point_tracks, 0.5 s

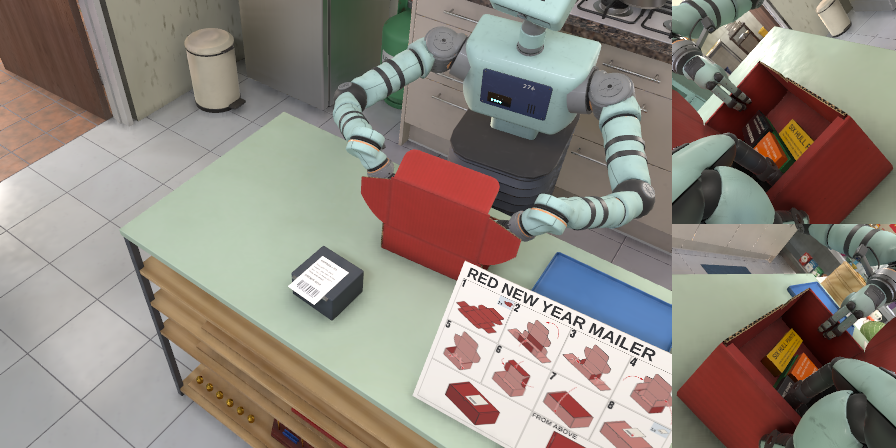R 156 -31 1497, -1 70 71, 86 37 -36, 3, tips 13 31 104, 18 46 105, 3 47 105. L 359 60 1410, -1 70 71, 86 37 -36, 4, tips 13 -31 104, 18 -47 105, 3 -47 105. Base. Camera 1102, 1 -70 -71
0: (402.7, 172.9, 1.412)
1: (394.4, 208.6, 1.501)
2: (402.8, 212.0, 1.493)
3: (0.013, 0.031, 0.104)
4: (0.018, 0.046, 0.105)
5: (0.003, 0.047, 0.105)
10: (500.8, 212.0, 1.325)
11: (495.2, 251.1, 1.406)
12: (485.6, 247.2, 1.414)
13: (0.013, -0.031, 0.104)
14: (0.018, -0.047, 0.105)
15: (0.003, -0.047, 0.105)
base: (0.000, 0.000, 0.000)

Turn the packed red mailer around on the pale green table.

0: (402.9, 172.2, 1.411)
1: (395.0, 208.1, 1.500)
2: (402.3, 211.0, 1.493)
3: (0.018, 0.065, 0.083)
4: (0.016, 0.024, 0.092)
5: (0.004, 0.034, 0.098)
10: (500.7, 211.5, 1.324)
11: (494.4, 250.4, 1.406)
12: (486.2, 247.1, 1.413)
13: (0.019, -0.067, 0.082)
14: (0.016, -0.021, 0.091)
15: (0.004, -0.036, 0.098)
